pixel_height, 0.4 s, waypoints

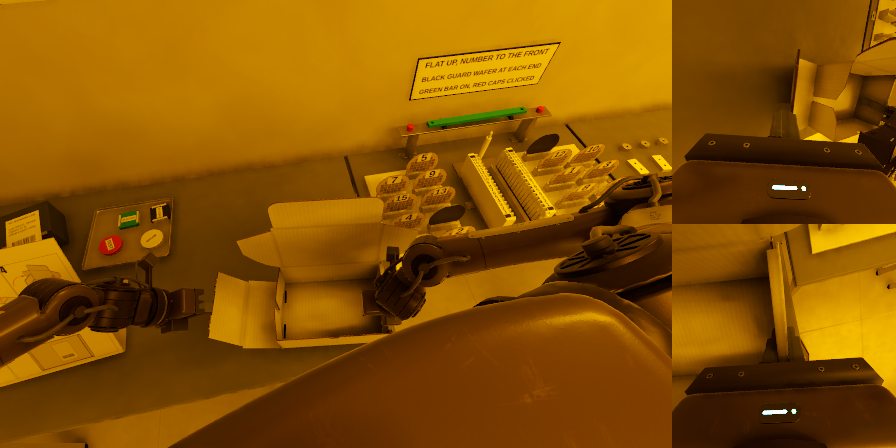R 109 727 257, 0 97 24, 100 -1 6, 9. L -256 685 237, 49 83 27, 85 -52 5, 0. Base. Camera 788, 0 83 55, 100 0 0

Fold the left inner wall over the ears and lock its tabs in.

R381309033500501501491 L242299140499499530536 B500500500
